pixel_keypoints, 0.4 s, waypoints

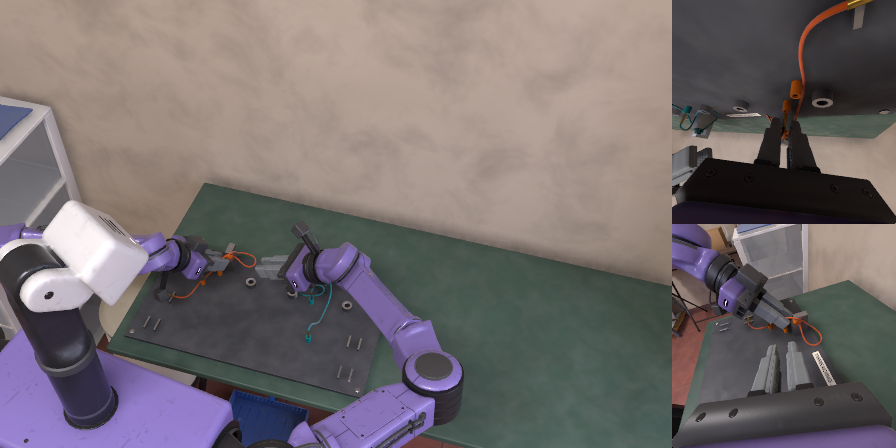R -148 92 1420, -81 5 58, 42 -65 63, 14. L -258 82 1487, 50 12 86, -68 -56 48, 14. Base. Camera 1196, 4 -68 -73

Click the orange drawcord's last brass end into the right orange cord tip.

R474563499424574498434553500 L342549497376549497385563497 B500500500
